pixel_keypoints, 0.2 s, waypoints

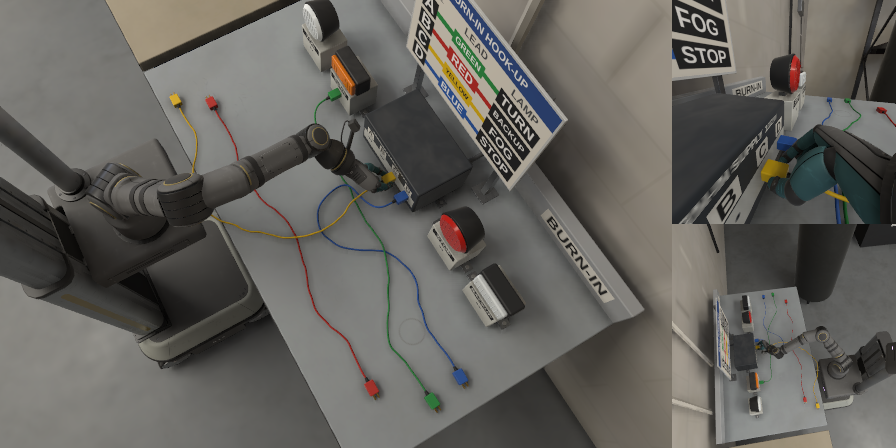R 120 -108 1306, 63 -5 78, 44 85 -30, 7, tips 11 26 103, 13 54 105, 5 37 53. Base. Camera 1255, 0 -32 -95

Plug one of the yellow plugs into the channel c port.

R521425503549422502554432504t506528487i506469485m500500500 B500500500
